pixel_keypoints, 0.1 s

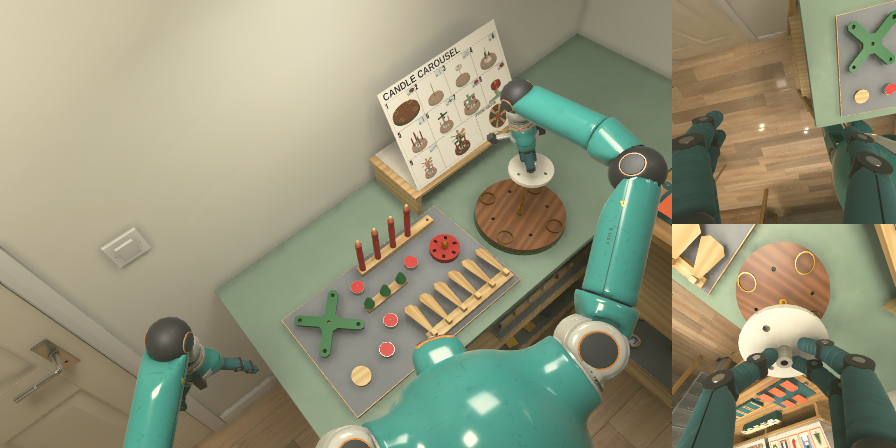R 483 -152 1298, 39 53 75, 5 -83 56, 16, tips 0 -15 145, 12 23 146, -12 14 147. L -233 313 1014, 13 55 82, 92 -38 11, 126, tips 0 75 145, 12 -74 147, -12 -74 147. Base. Camera 1286, -14 -56 -82

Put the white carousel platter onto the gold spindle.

R685363503691415506690405500t500504499i500500500m500494498 L359707500 B500500500
